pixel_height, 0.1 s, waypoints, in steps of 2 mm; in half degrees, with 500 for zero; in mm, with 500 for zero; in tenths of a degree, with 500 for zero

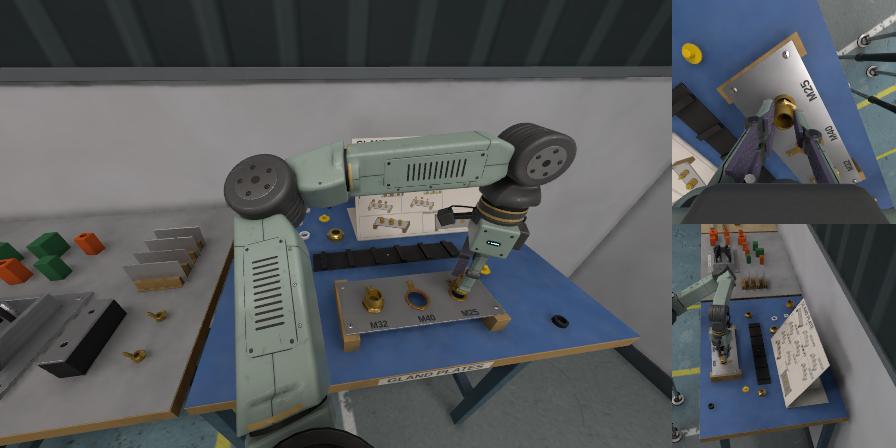R 258 345 300, 0 100 0, -41 0 -91, 23. Base. Camera 1324, 0 58 81, 100 0 0

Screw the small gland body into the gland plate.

R464278487500500500490 B499500500
